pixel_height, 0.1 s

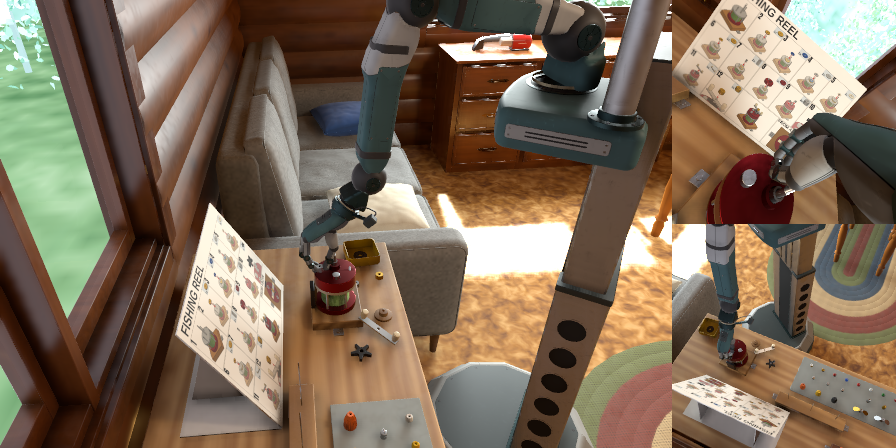R -46 701 915, 1 100 -8, -100 0 -8, 8, tips 15 36 124, 21 60 125, 4 57 125. Base. Camera 839, -1 54 84, 100 1 0

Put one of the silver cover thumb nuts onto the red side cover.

R319265137500500500492t502511496i500492497m500497499 B500500500
